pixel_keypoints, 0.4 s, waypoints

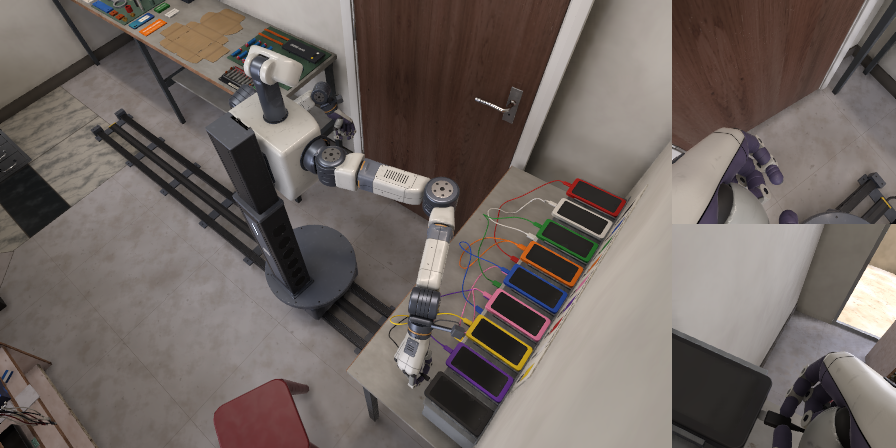R 231 405 1126, 35 70 62, -64 66 -39, 1, tips 17 34 106, 19 57 108, 7 44 65, -10 41 58, -21 41 52. L 36 -352 1803, 2 96 26, -81 17 -56, 14, tips 17 -26 106, 17 -67 108, 7 -43 74, -10 -40 66, -21 -39 60. Base. Camera 2104, -10 -54 -84

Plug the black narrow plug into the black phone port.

R575692501587723500584729503t501507497i501492496m500501498r500502498l500501499 L507331500503375498512375502t500501501i500500500m500500500r500500500l501500499 B500500500
